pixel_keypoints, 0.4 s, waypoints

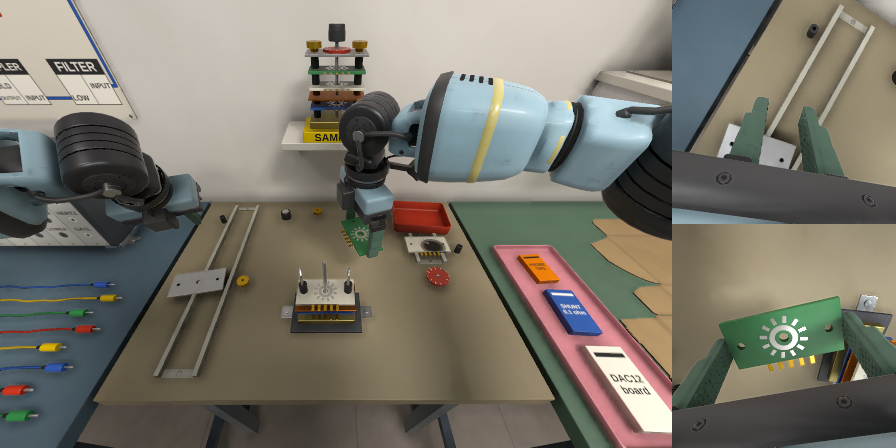R 48 15 473, 0 73 68, 33 64 -69, 97. L -289 -7 462, -16 32 94, 95 -22 23, 29. Base. Head 0 43. Camera 442, 0 -73 -68

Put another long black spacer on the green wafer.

R514394236487478271539523305 L360429705375469647354485619 E500500
